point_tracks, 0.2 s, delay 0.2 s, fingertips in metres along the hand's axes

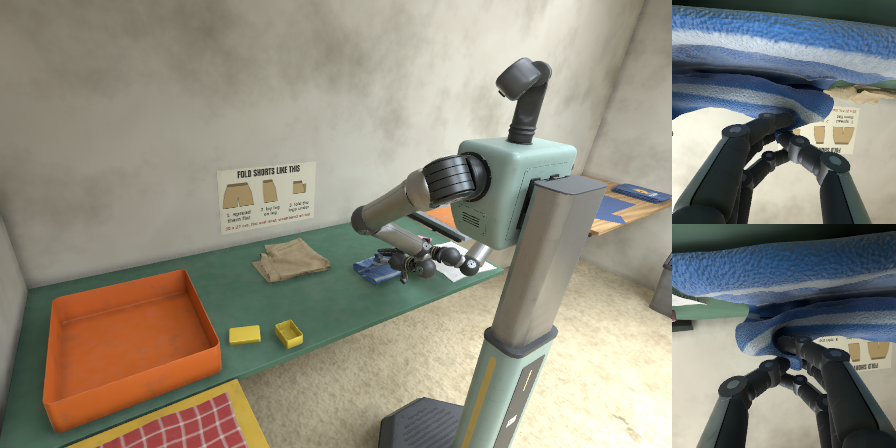R 313 100 1622, -62 -13 77, -78 22 -59, 0, tips 0 -1 141, 23 2 143, 0 16 148, -23 -3 142. L 189 134 1519, -61 -13 78, -78 21 -59, 0, tips 0 3 142, 23 0 144, 0 -14 148, -23 4 141. Base. Camera 830, 7 -91 -42
0: (426.5, 250.4, 1.529)
1: (406.1, 244.7, 1.628)
2: (403.2, 245.8, 1.616)
3 thumb: (0.000, -0.001, 0.141)
4 index: (0.023, 0.002, 0.143)
5 middle: (0.000, 0.016, 0.148)
6 ring: (-0.023, -0.003, 0.142)
10: (401.5, 261.0, 1.426)
11: (378.2, 255.5, 1.513)
12: (381.6, 254.2, 1.525)
13 thumb: (0.000, 0.003, 0.142)
14 index: (0.023, 0.000, 0.144)
15 middle: (0.000, -0.014, 0.148)
16 ring: (-0.023, 0.004, 0.141)
base: (0.000, 0.000, 0.000)

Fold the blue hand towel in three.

0: (426.0, 250.3, 1.531)
1: (405.6, 244.7, 1.630)
2: (402.7, 245.8, 1.618)
3 thumb: (0.000, 0.009, 0.135)
4 index: (0.023, 0.000, 0.143)
5 middle: (0.000, 0.000, 0.142)
6 ring: (-0.023, 0.000, 0.143)
10: (400.8, 261.2, 1.428)
11: (377.5, 255.6, 1.515)
12: (380.9, 254.4, 1.527)
13 thumb: (0.000, -0.009, 0.136)
14 index: (0.023, 0.002, 0.142)
15 middle: (0.000, 0.002, 0.142)
16 ring: (-0.023, 0.001, 0.142)
